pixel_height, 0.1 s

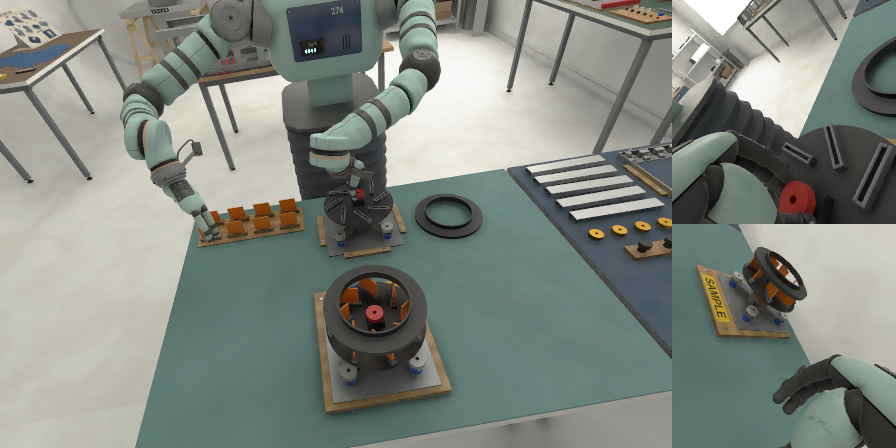R -320 472 532, 0 100 0, 60 0 -80, 42, tips 13 12 104, 20 66 105, 6 67 105. L -3 530 690, 0 100 0, -36 0 -93, 22, tips 14 -22 105, 19 -57 105, 6 -55 105. Base. Camera 644, -7 67 74, 99 10 0

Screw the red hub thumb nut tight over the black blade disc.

R206228172500500500499t500500500i500500500m500500500 L356192113499551500485t500489497i499507498m500504498 B500500500
